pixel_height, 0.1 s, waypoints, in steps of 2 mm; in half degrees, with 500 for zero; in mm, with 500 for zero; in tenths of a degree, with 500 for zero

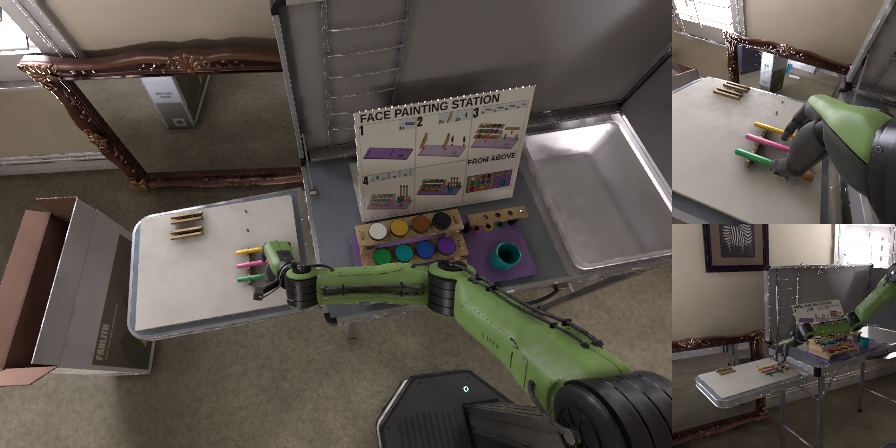R -196 871 273, -42 90 -3, -18 -5 98, 21, tips 15 21 125, 15 70 126, 6 44 74, -10 41 66. Base. Camera 1691, -2 91 41, 100 2 0

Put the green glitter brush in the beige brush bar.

R265267407499499501494t500504500i500495499m500500500r500500500 B500500500
